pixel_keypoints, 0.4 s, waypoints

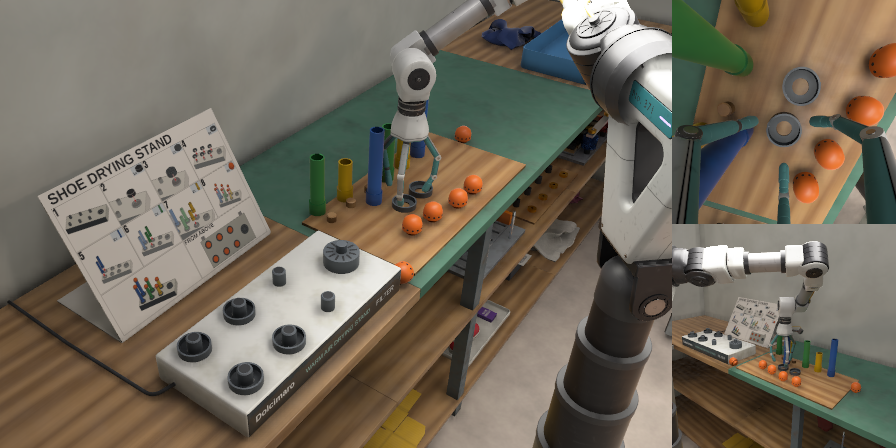R 160 -79 1599, -1 81 59, 69 43 -58, 83, tips 0 -48 200, 41 24 200, -42 24 200. Base. Camera 1742, 1 -81 -58

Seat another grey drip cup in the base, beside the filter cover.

R571395511552450508581474512t500507500i495496500m505497500 B500500500
